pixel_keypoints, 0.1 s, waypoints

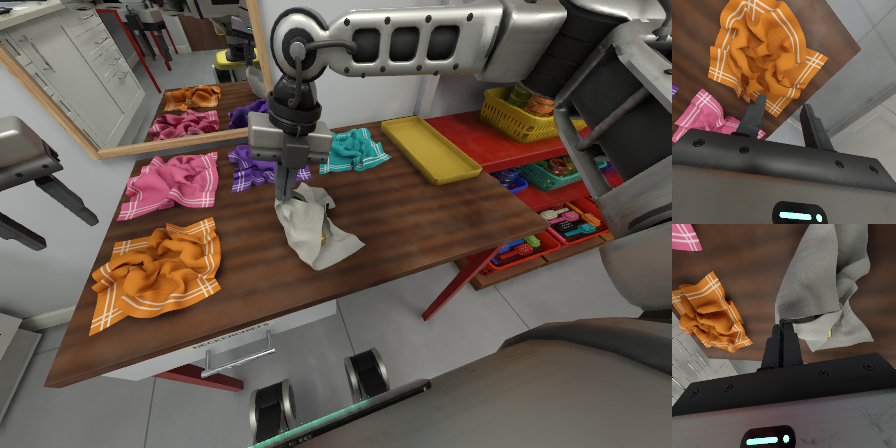R -92 -56 390, -27 68 68, 91 -5 41, 2. L -359 4 292, 0 64 77, -70 55 -46, 46. Base. Head -17 50. Camera 1099, 0 -64 -77

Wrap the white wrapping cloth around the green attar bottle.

R397388502415479535425476520 L107381485176526496242489484 B500500500
